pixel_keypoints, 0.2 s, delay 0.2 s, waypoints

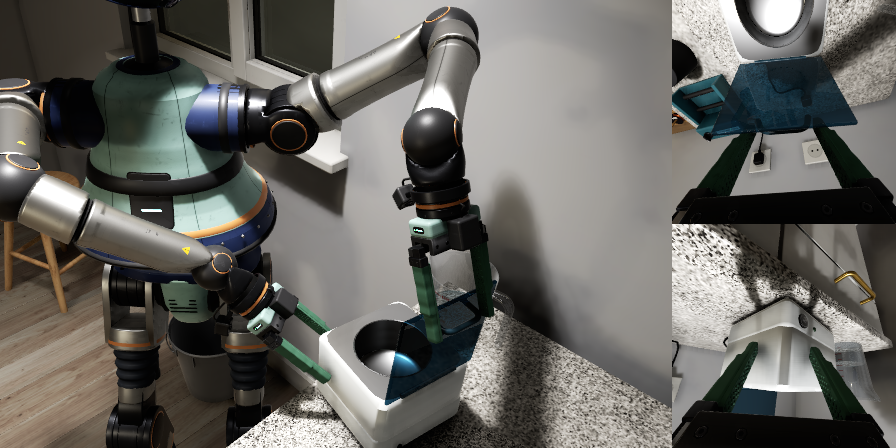R -14 209 919, 73 63 26, 19 -56 81, 70. L 155 118 719, 19 96 22, 83 -28 48, 77. Camera 771, 4 -83 -56

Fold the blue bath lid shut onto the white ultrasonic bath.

R434627500485725501497666497 L602495512642613509590650514
